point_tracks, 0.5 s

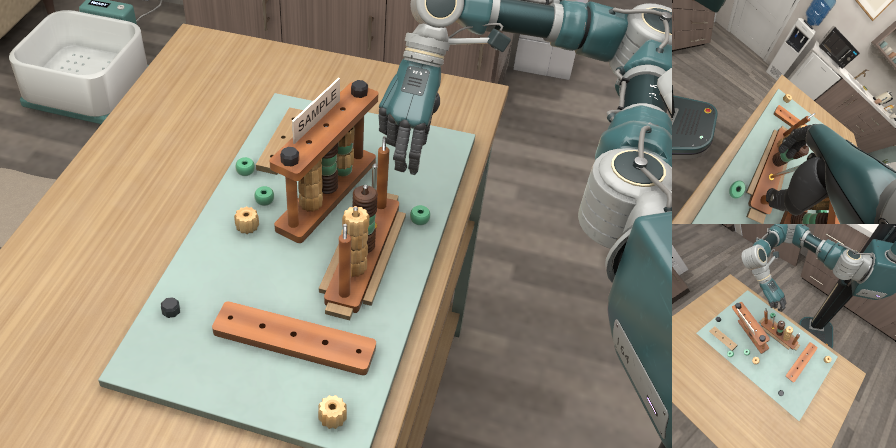R 122 -111 1331, -1 69 72, -36 67 -65, 53, tips 15 13 125, 24 81 125, 6 81 125, -10 41 66, -21 39 60. Base. Camera 1064, 0 -69 -72
0: (420.3, 87.4, 1.244)
1: (421.3, 136.1, 1.354)
2: (407.0, 165.4, 1.307)
3: (0.015, 0.013, 0.125)
4: (0.024, 0.081, 0.125)
5: (0.006, 0.081, 0.125)
6: (-0.010, 0.041, 0.066)
7: (-0.021, 0.039, 0.060)
base: (0.000, 0.000, 0.000)

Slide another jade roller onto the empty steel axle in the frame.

0: (427.0, 116.6, 1.298)
1: (423.0, 160.0, 1.409)
2: (418.9, 191.0, 1.360)
6: (-0.010, 0.041, 0.067)
